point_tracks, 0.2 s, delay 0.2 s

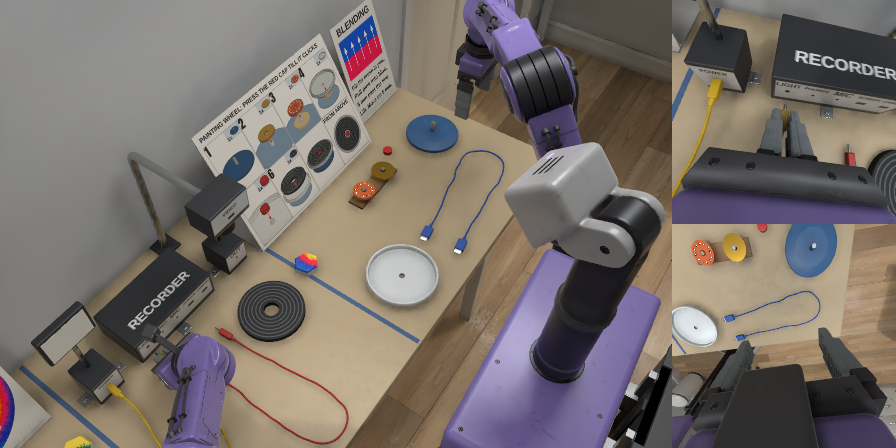R 289 -265 1376, 3 62 78, 55 -66 51, 94. L -324 255 1242, -54 12 83, 60 -63 48, 12. Base. Camera 1172, -2 -62 -78
0: (480.7, 49.8, 1.282)
1: (460.0, 112.7, 1.347)
2: (483.9, 81.9, 1.405)
10: (186.7, 360.7, 1.142)
11: (170.4, 351.1, 1.250)
12: (158.2, 363.4, 1.234)
base: (0.000, 0.000, 0.000)

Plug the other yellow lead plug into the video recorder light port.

0: (480.9, 49.8, 1.281)
1: (460.1, 112.7, 1.346)
2: (484.0, 81.9, 1.404)
10: (184.6, 358.2, 1.144)
11: (165.7, 351.1, 1.248)
12: (158.1, 358.9, 1.239)
